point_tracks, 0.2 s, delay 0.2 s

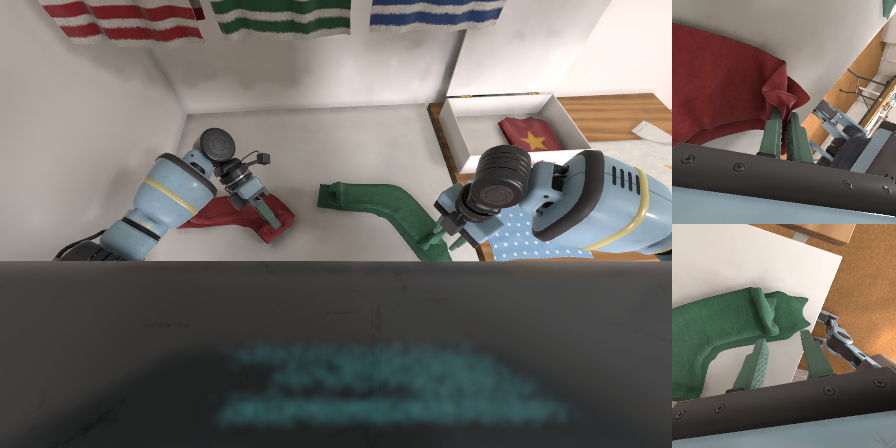R 243 28 568, 0 47 88, 54 75 -39, 40. L -152 -2 633, 50 75 43, 54 11 -84, 8. Base. Head 0 62. Camera 728, 0 -47 -88
0: (471.5, 207.2, 0.462)
1: (436.4, 225.4, 0.580)
2: (455.6, 246.3, 0.556)
10: (240.5, 181.8, 0.582)
11: (274.8, 222.7, 0.621)
12: (271.0, 221.4, 0.645)
base: (0.000, 0.000, 0.000)
head: (0.000, 1.081)

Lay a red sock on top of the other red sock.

0: (471.4, 207.2, 0.462)
1: (436.4, 225.5, 0.580)
2: (455.6, 246.3, 0.556)
10: (237.0, 182.7, 0.615)
11: (270.9, 221.3, 0.642)
12: (268.4, 221.1, 0.665)
